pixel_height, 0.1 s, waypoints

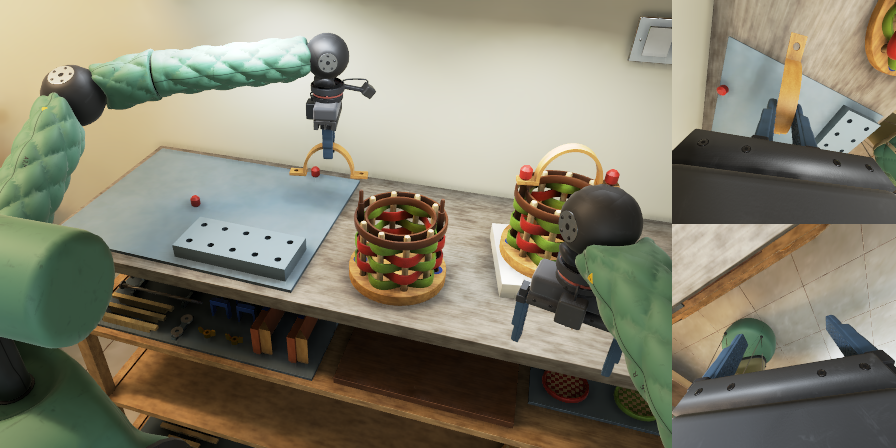R 301 580 540, 0 100 0, 85 0 -53, 110. L -23 563 1107, 0 100 1, -12 1 -99, 21. Camera 718, -1 57 82, 100 1 0

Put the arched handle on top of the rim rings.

R560347138500500500500 L344146193500494500479
